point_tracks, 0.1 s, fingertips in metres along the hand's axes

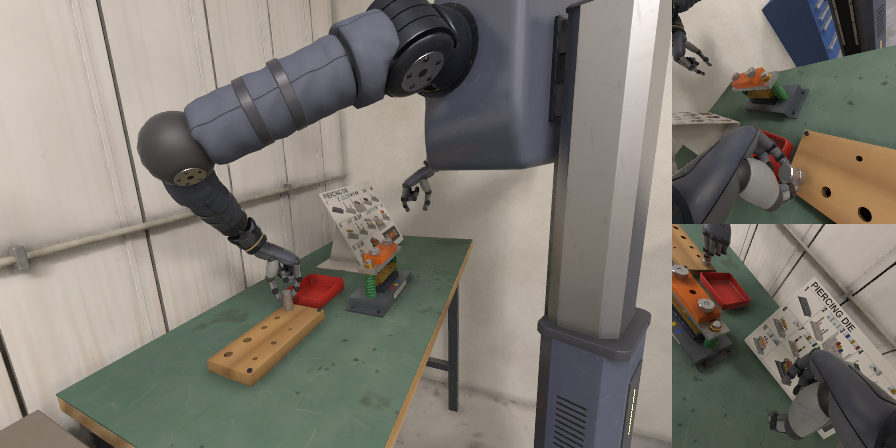R 268 -55 1065, 11 97 23, -97 6 21, 25, tips 15 19 124, 15 75 125, 7 44 74, -10 41 66, -21 39 60. L -119 168 779, 8 98 21, -92 15 -36, 11, tips 15 -27 124, 15 -62 125, 6 -44 70, -10 -40 61, -21 -39 55. Base. Camera 1206, -8 -97 -21
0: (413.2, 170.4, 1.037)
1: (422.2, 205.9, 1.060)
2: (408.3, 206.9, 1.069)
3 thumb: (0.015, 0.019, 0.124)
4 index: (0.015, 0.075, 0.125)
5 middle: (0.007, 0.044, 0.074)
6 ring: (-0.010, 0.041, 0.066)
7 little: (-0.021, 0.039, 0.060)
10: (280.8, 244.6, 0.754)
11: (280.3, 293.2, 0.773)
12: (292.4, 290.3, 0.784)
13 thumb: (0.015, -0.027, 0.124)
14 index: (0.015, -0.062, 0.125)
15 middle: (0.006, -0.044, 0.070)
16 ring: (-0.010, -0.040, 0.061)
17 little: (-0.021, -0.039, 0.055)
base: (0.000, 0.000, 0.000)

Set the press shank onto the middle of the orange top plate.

0: (413.1, 170.4, 1.037)
1: (422.2, 205.9, 1.060)
2: (408.3, 206.9, 1.069)
3 thumb: (0.015, 0.019, 0.125)
6 ring: (-0.010, 0.040, 0.065)
7 little: (-0.021, 0.040, 0.060)
10: (280.7, 244.0, 0.754)
11: (282.3, 292.1, 0.775)
12: (290.2, 290.3, 0.782)
13 thumb: (0.016, -0.042, 0.120)
14 index: (0.017, -0.047, 0.121)
15 middle: (0.006, -0.044, 0.068)
16 ring: (-0.010, -0.040, 0.059)
17 little: (-0.021, -0.039, 0.054)
